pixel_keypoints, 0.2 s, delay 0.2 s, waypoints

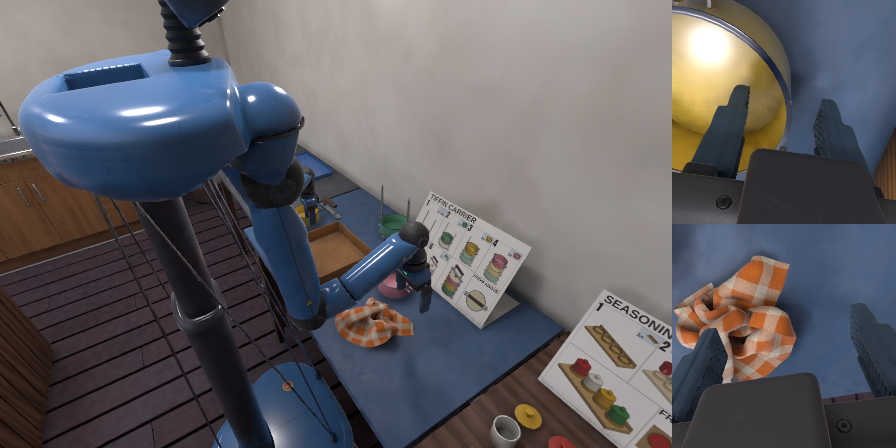R 222 210 1003, 11 81 58, 47 47 -74, 94. L -119 -26 1609, 5 82 57, 42 50 -76, 50. Base. Camera 1749, -6 -82 -57

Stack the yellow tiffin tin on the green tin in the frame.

R576561500563589500588625500 L471462506476500506471489506 B500500500
